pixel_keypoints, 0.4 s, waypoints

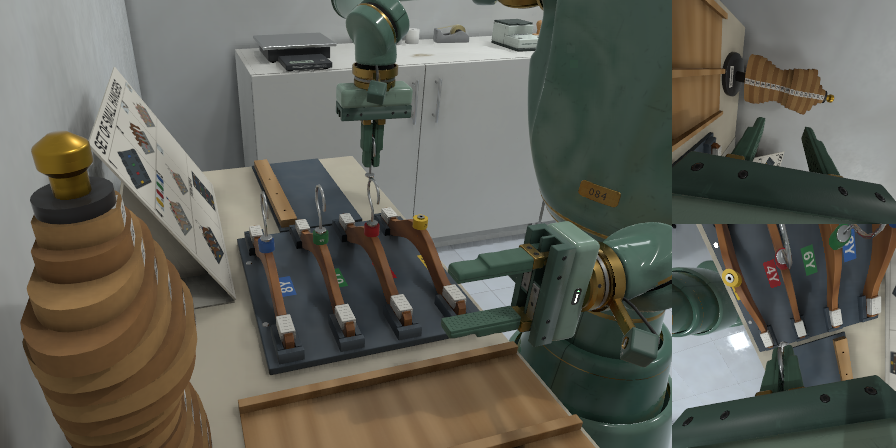R 57 -108 872, -1 87 49, -98 9 -18, 3. L 115 70 488, -96 13 -24, 1 -87 -49, 52. Base. Camera 487, 0 -87 -49

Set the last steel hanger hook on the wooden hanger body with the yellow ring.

R586294394584412401573414402 L733582501628563500618657500 B500500500
